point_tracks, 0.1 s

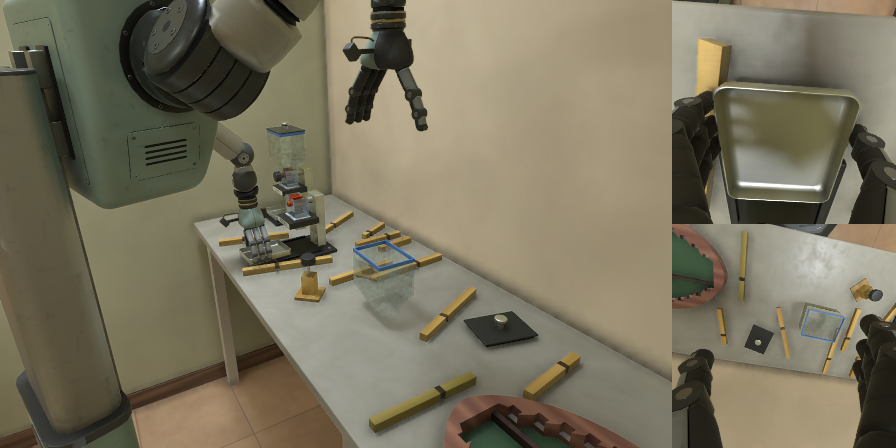R 94 -193 840, 4 93 37, -69 -25 68, 126, tips 0 -75 145, 23 74 147, 0 74 147, -23 74 147. L -257 85 1473, 9 95 31, -47 -24 85, 115, tips 0 68 146, 23 -65 147, 0 -65 147, -23 -65 147. Base. Camera 1441, -4 -93 -38
0: (387.0, 46.0, 0.795)
1: (419.4, 120.5, 0.791)
2: (357.4, 113.2, 0.890)
3: (0.000, -0.075, 0.145)
4: (0.023, 0.074, 0.147)
5: (0.000, 0.074, 0.147)
6: (-0.023, 0.074, 0.147)
10: (248.9, 213.7, 1.436)
11: (247.7, 243.7, 1.531)
12: (261.4, 255.9, 1.416)
13: (0.000, 0.068, 0.146)
14: (0.023, -0.065, 0.147)
15: (0.000, -0.065, 0.147)
16: (-0.023, -0.065, 0.147)
base: (0.000, 0.000, 0.000)

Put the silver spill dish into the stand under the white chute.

0: (387.1, 46.1, 0.795)
1: (419.5, 120.6, 0.791)
2: (357.5, 113.3, 0.890)
10: (252.5, 213.0, 1.440)
11: (251.6, 242.9, 1.531)
12: (264.4, 254.3, 1.430)
13: (0.000, 0.051, 0.149)
14: (0.023, -0.053, 0.150)
15: (0.000, -0.055, 0.149)
16: (-0.023, -0.056, 0.148)
